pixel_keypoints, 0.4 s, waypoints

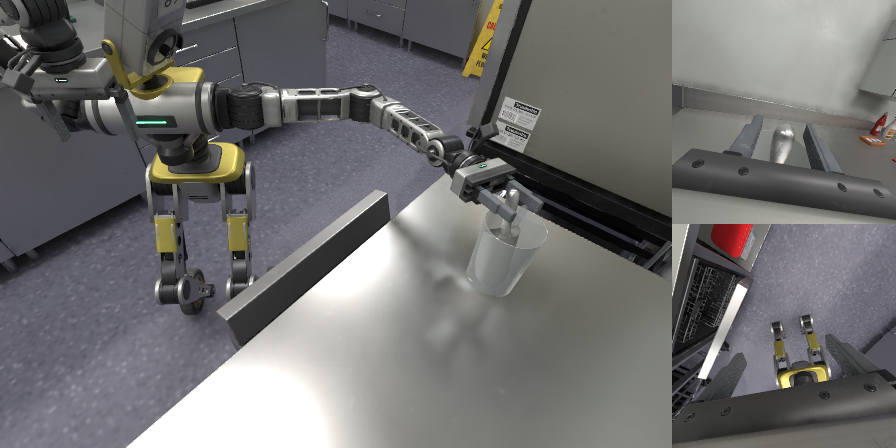R -412 -158 665, -1 69 72, -100 2 -4, 110. L 325 -26 669, 46 61 -64, -88 28 -37, 56. Camera 1558, 1 -69 -72

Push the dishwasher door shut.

R229261500 L630413511655475506696454519
